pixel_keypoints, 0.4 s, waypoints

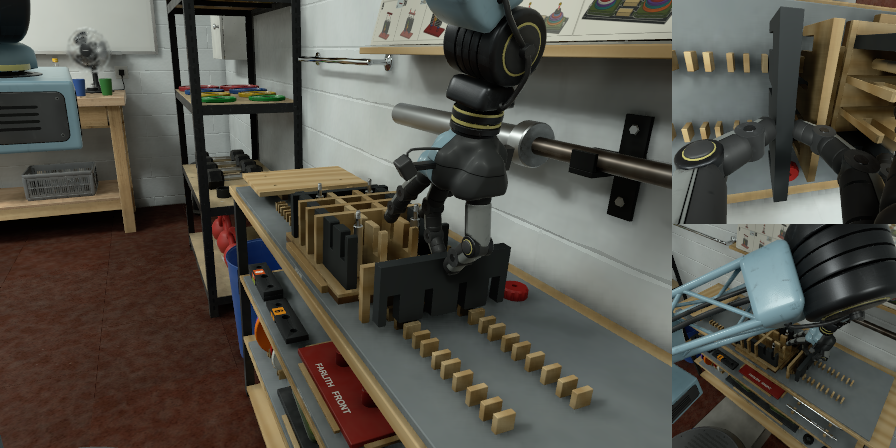R 153 39 682, -8 87 50, -36 -49 80, 11, tips 0 -18 175, 30 111 167, 0 16 177, -30 112 167. Camera 389, 1 -94 -33

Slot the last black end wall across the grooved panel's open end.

R631305456616444467608434454t500528486i500487508m500460475r500488507
